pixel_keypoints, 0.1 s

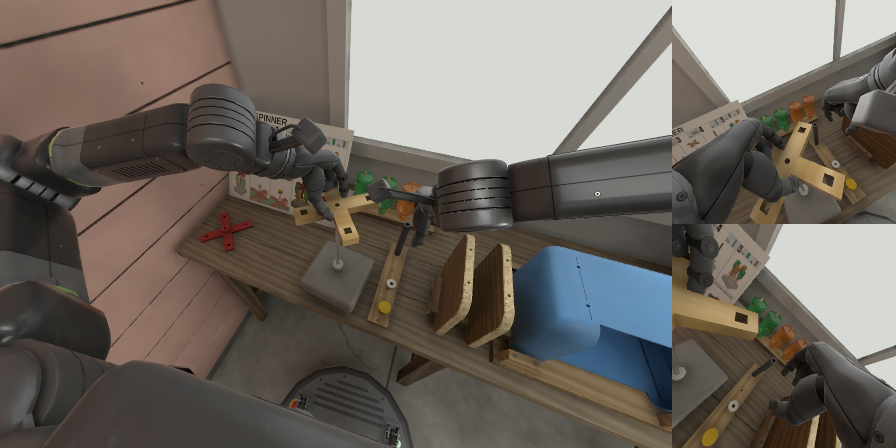R 161 14 480, 1 63 77, 23 -76 61, 23, tips 15 20 124, 15 73 125, 6 43 74, -10 41 66, -21 39 60. L 0 -35 438, 33 71 62, -47 69 -55, 24, tips 15 -20 124, 16 -74 125, 6 -45 63, -10 -43 56, -22 -41 51. Base. Head 16 48. Camera 1366, -1 -63 -78

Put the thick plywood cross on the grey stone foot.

R597442500578520504579499496t500500500i500500500m500500500l500500500 L473384509495480517502465498t502479495i502521495m500500500r499500500l500500500 B500500500
